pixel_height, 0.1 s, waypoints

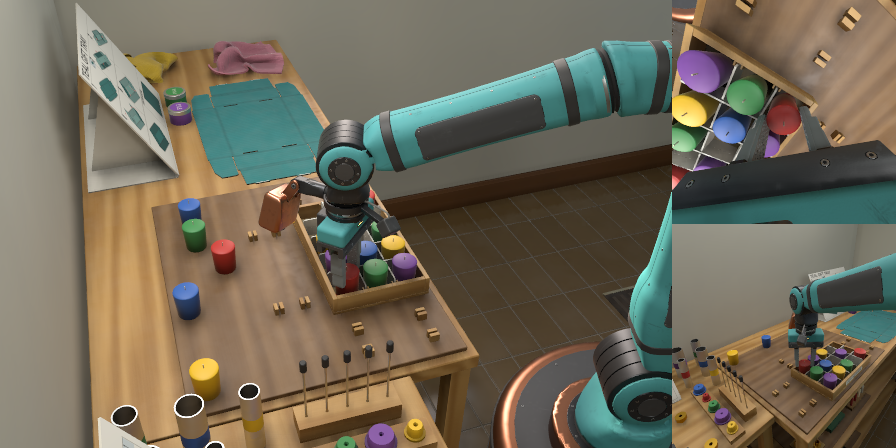R 8 757 879, 0 100 0, -46 0 -89, 42. Camera 827, -1 60 80, 100 1 0

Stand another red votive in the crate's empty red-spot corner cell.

R345272065500500500515
